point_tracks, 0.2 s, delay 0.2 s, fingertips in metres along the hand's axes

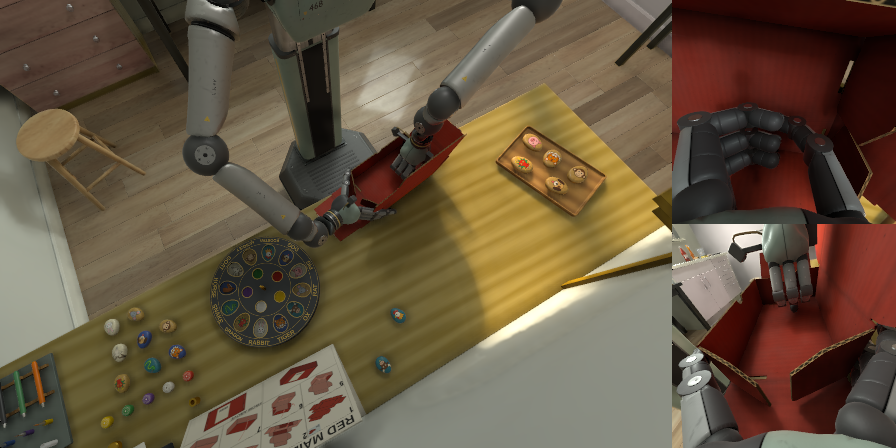R 107 -104 1024, 72 -57 40, 67 73 -17, 126, tips 0 -91 135, 23 99 132, 0 86 139, -23 82 141. L 237 -178 1076, -2 39 92, 75 -60 27, 0, tips 0 -5 142, 23 -11 109, 0 -11 108, -23 -11 108. Base. Camera 976, -4 -34 -94
0: (342.0, 210.9, 0.976)
1: (353.7, 173.0, 1.036)
2: (385.8, 206.4, 1.012)
3 thumb: (0.000, -0.091, 0.135)
4 index: (0.023, 0.099, 0.132)
5 middle: (0.000, 0.086, 0.139)
6 ring: (-0.023, 0.082, 0.141)
10: (416.8, 146.0, 0.965)
11: (409.8, 166.6, 1.078)
12: (405.5, 170.0, 1.073)
13 thumb: (0.000, -0.005, 0.142)
14 index: (0.023, -0.011, 0.109)
15 middle: (0.000, -0.011, 0.108)
16 ring: (-0.023, -0.011, 0.108)
base: (0.000, 0.000, 0.000)

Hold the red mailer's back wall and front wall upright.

0: (341.6, 211.0, 0.975)
1: (354.4, 173.0, 1.033)
2: (385.7, 207.3, 1.009)
3 thumb: (0.000, -0.077, 0.143)
4 index: (0.023, 0.096, 0.134)
5 middle: (0.000, 0.083, 0.141)
6 ring: (-0.023, 0.077, 0.144)
10: (416.0, 147.4, 0.981)
11: (412.3, 164.6, 1.099)
12: (402.7, 172.4, 1.087)
13 thumb: (0.000, 0.033, 0.154)
14 index: (0.023, -0.012, 0.109)
